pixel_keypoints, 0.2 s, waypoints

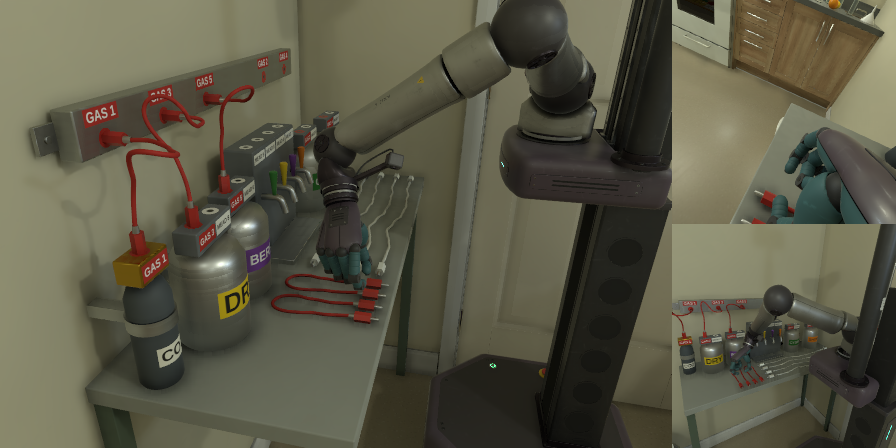R 49 97 832, 30 89 33, -23 40 -89, 15, tips 17 26 107, 17 68 108, 6 44 74, -10 40 66, -21 39 60. Base. Camera 508, 0 -91 -41

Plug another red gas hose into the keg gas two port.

R498508506521595504518610509t500499500i500500500m500500501r500500500l500500500
